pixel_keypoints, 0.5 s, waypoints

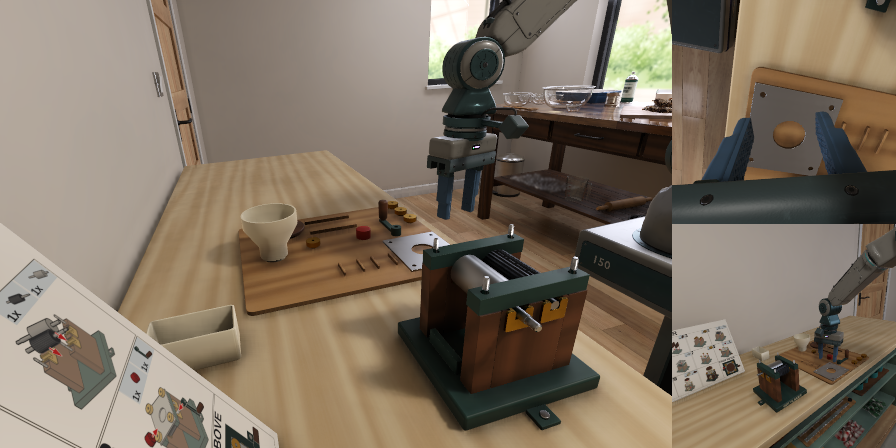R 206 -28 621, 2 92 38, -84 22 -50, 51. Base. Camera 342, -6 -92 -39

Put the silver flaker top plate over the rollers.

R613389601625480579594488614
